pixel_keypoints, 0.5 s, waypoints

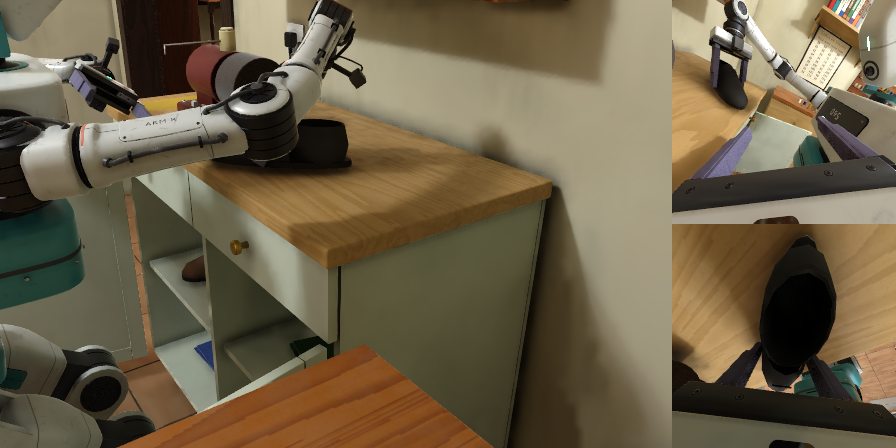R -124 -135 1123, -45 77 44, -18 41 -89, 80. L -411 -218 1172, 51 46 -73, -65 -34 -68, 122. Camera 1226, 1 -91 -41

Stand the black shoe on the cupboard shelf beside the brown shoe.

R459315505442382520421417488 L303262451292264445362306458
